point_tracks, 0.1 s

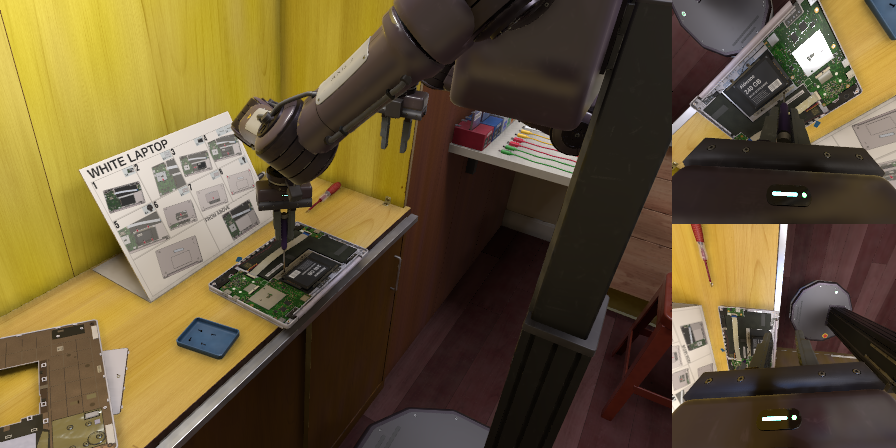R 127 -173 1132, -5 84 54, 92 25 -29, 32. L -112 19 1122, -5 85 53, -97 9 -23, 15. Base. Camera 1501, 5 -84 -54
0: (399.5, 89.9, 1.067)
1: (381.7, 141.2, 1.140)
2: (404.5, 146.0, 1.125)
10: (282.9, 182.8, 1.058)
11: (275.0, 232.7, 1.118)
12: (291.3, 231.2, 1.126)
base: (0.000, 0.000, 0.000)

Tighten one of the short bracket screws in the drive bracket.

0: (399.2, 89.9, 1.067)
1: (381.5, 141.2, 1.140)
2: (404.3, 145.9, 1.125)
10: (282.9, 183.7, 1.059)
11: (278.7, 233.1, 1.121)
12: (287.9, 232.2, 1.125)
